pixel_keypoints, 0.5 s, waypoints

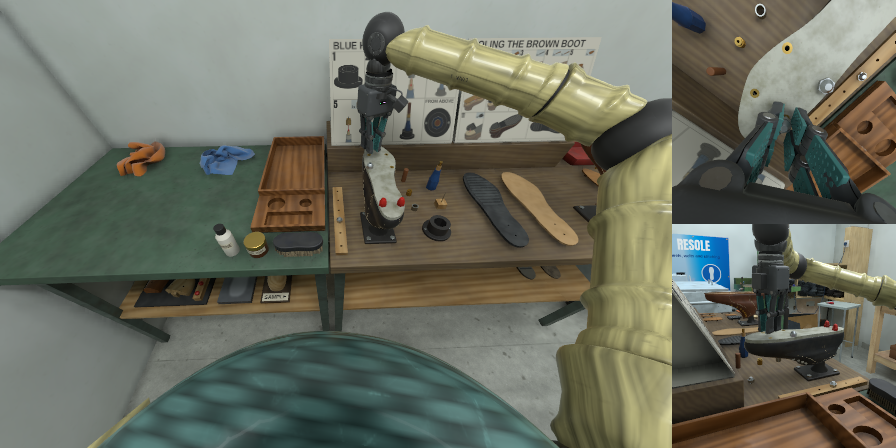R 100 -231 640, 0 66 75, -89 34 -30, 12. Camera 501, 0 -66 -75

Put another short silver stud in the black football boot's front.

R538320517535384512530387518
